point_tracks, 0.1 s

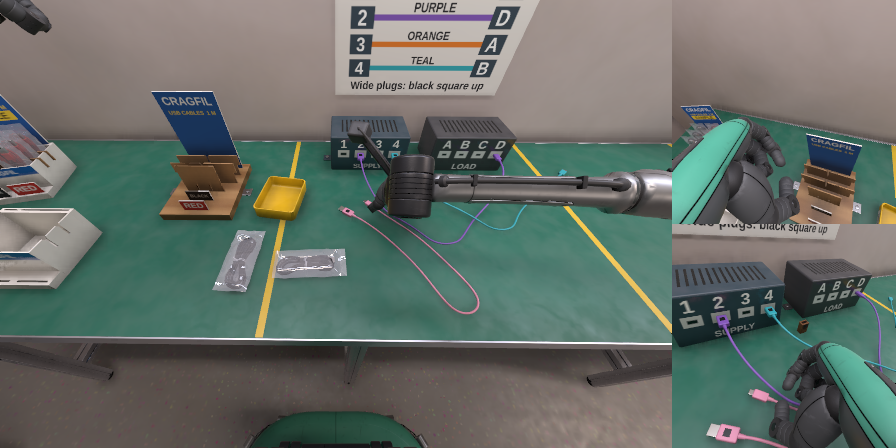R 92 -45 504, -32 33 89, 72 -52 45, 4, tips 17 33 107, 18 61 108, 7 44 74, -10 40 66, -21 39 60. L -336 -225 282, 34 39 86, 63 59 -51, 5, tips 17 -32 107, 18 -61 108, 6 -44 74, -10 -40 66, -22 -39 59. Base. Head 0 35. Camera 389, 0 -65 -76
0: (413.6, 172.0, 0.397)
1: (375.0, 204.3, 0.498)
2: (382.5, 198.7, 0.509)
3: (0.017, 0.033, 0.107)
4: (0.018, 0.061, 0.108)
5: (0.007, 0.044, 0.074)
6: (-0.010, 0.040, 0.066)
7: (-0.021, 0.039, 0.060)
10: (-167.4, -140.0, 0.179)
11: (50.6, 33.9, 0.276)
12: (50.2, 30.2, 0.288)
13: (0.017, -0.032, 0.107)
14: (0.018, -0.061, 0.108)
15: (0.006, -0.044, 0.074)
16: (-0.010, -0.040, 0.066)
17: (-0.022, -0.039, 0.059)
base: (0.000, 0.000, 0.000)
head: (-0.001, 0.618)

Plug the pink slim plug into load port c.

0: (405.1, 179.1, 0.409)
1: (368.9, 209.1, 0.511)
2: (376.1, 203.4, 0.522)
3: (0.017, 0.033, 0.106)
4: (0.018, 0.062, 0.108)
5: (0.006, 0.043, 0.074)
6: (-0.010, 0.041, 0.065)
7: (-0.021, 0.038, 0.060)
10: (-166.6, -139.4, 0.179)
11: (50.9, 34.2, 0.276)
12: (50.4, 30.4, 0.289)
13: (0.018, -0.032, 0.106)
14: (0.018, -0.062, 0.108)
16: (-0.010, -0.041, 0.066)
17: (-0.021, -0.039, 0.059)
